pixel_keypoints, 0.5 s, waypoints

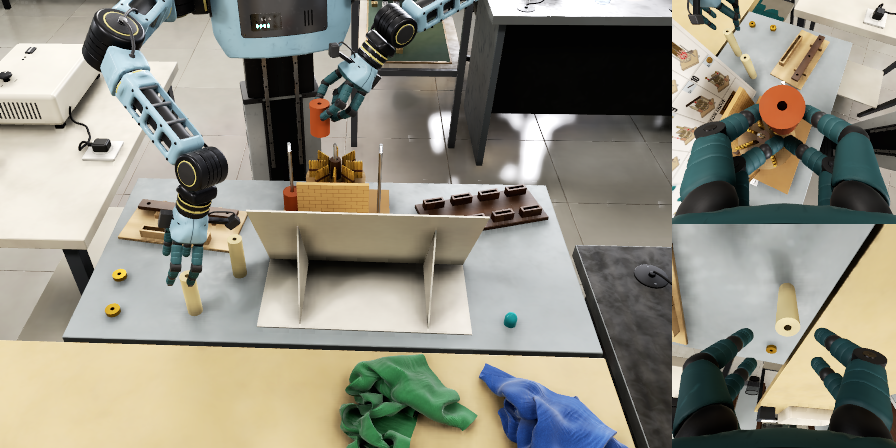R -297 77 1176, -32 77 55, 29 63 -72, 63, tips 19 -39 131, 19 40 131, -19 40 131, -19 -40 131. L -17 -236 1308, -61 72 32, -33 -61 72, 34, tips 18 23 131, 19 -27 131, -19 -7 126, -19 7 126. Base. Camera 1754, -1 -76 -65

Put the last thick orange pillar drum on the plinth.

R353488499339539500343586497t500500500i500501500m500500500r500500500 L588260477548327468558340477t500487496i500523493m500502499r500498499 B500500500
